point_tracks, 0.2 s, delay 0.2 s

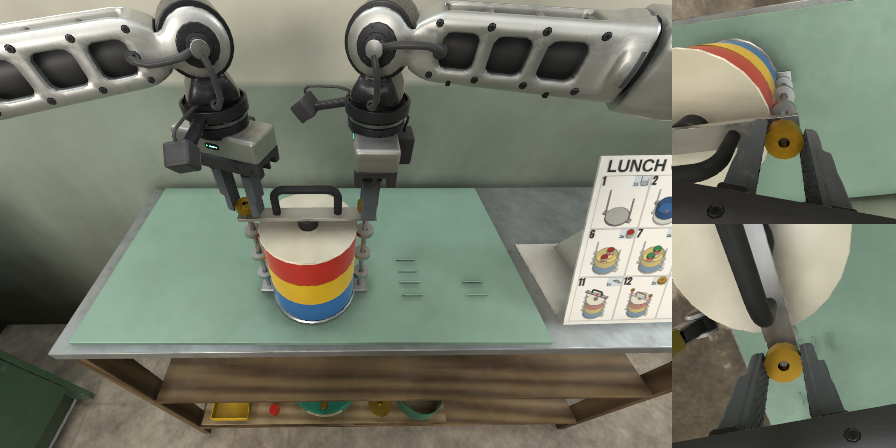R 46 -30 422, 1 70 72, 4 -72 69, 27. L -131 -30 422, 0 69 72, -94 -25 24, 28. Base. Head 0 46. Camera 518, 0 -69 -72
0: (374.3, 124.2, 0.336)
1: (367.7, 213.9, 0.406)
2: (366.4, 191.8, 0.439)
10: (220.5, 124.3, 0.336)
11: (229.8, 198.5, 0.428)
12: (258.9, 206.3, 0.416)
base: (0.000, 0.000, 0.000)
head: (-0.001, 0.803)

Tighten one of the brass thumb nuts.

0: (374.2, 124.8, 0.338)
1: (368.0, 218.1, 0.402)
2: (366.1, 188.7, 0.446)
10: (219.9, 123.9, 0.336)
11: (224.2, 196.7, 0.431)
12: (263.7, 207.3, 0.415)
